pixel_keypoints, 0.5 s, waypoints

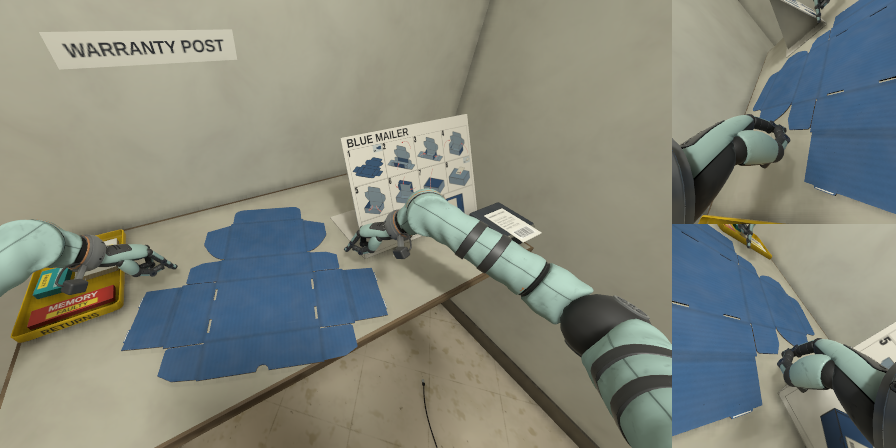R 72 76 657, -8 77 63, -78 -44 44, 0, tips 28 65 79, 24 89 104, 4 33 54. L -398 117 589, 2 77 64, -54 55 -64, 0, tips 27 -66 79, 24 -89 104, 4 -34 54. Base. Head -10 30. Camera 519, 3 -77 -64

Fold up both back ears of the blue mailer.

R537489504532551504526545504t500500500i501503498m500500500 L285520502309586502318576502t500500500i501496498m500500500 B500500500
